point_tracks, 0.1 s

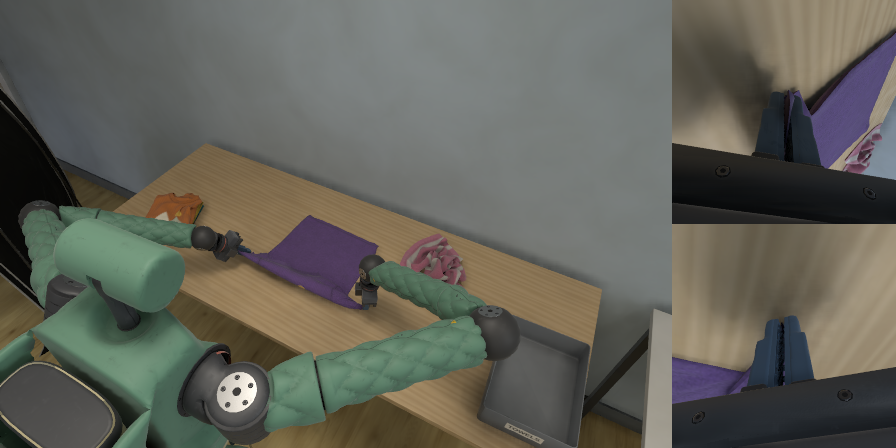R 104 282 1572, -6 69 72, 1 73 -69, 4. L -343 108 1740, 59 28 76, 63 -75 -21, 3. Base. Camera 1332, 1 -72 -70
0: (368.6, 283.8, 1.485)
1: (364.6, 301.3, 1.580)
2: (365.0, 307.1, 1.564)
10: (221.7, 243.4, 1.648)
11: (247.7, 248.7, 1.737)
12: (244.2, 253.2, 1.742)
base: (0.000, 0.000, 0.000)

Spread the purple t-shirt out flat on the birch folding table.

0: (367.5, 286.7, 1.484)
1: (363.6, 304.1, 1.579)
2: (364.0, 310.3, 1.562)
10: (220.4, 245.1, 1.646)
11: (246.7, 250.4, 1.734)
12: (243.0, 255.0, 1.739)
